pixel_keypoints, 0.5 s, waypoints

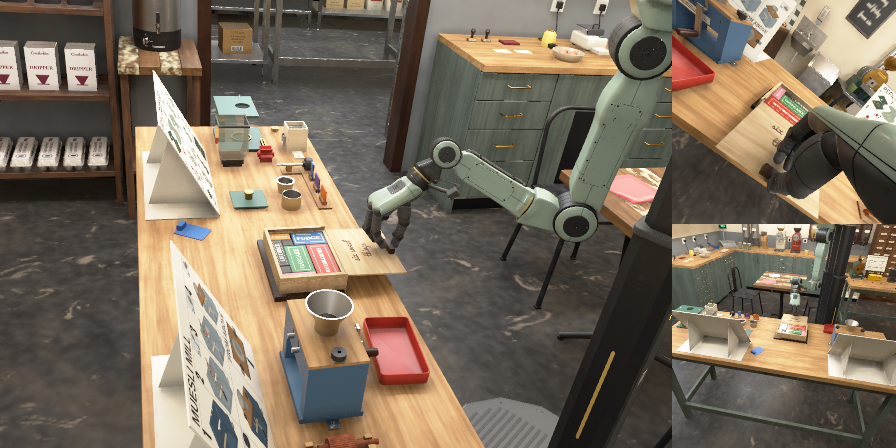R 114 43 1577, -15 86 49, -94 3 -33, 16, tips 19 23 151, 29 59 145, 7 58 144, -13 51 68. Base. Camera 883, 11 -86 -50

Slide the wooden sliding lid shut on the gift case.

R526461487520526486512526489t504548486i499496498m500495498r500499501 B501500501
